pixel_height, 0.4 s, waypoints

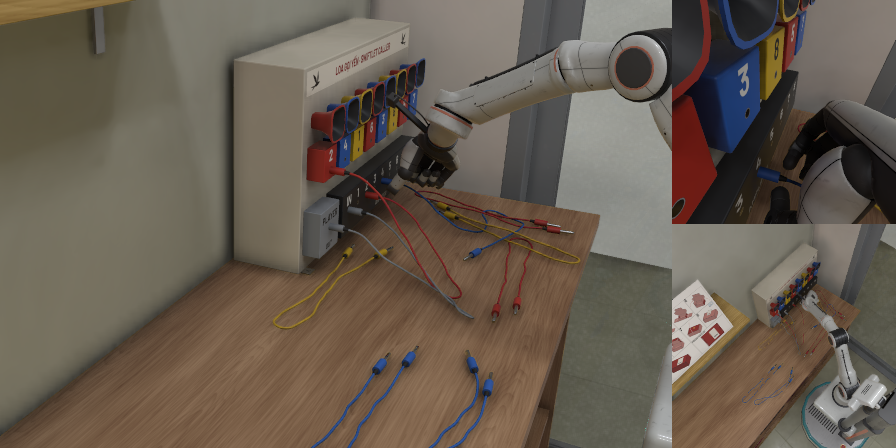R 155 614 1733, -45 87 19, 39 0 92, 12, tips 24 43 155, 25 91 157, 9 61 101, -14 57 93, -31 57 81. Base. Camera 684, 2 37 93, 100 -4 0

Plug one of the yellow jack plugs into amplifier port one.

R404180088500505500499t500501499i501499500m500500504r500500500l500500502 B500500500
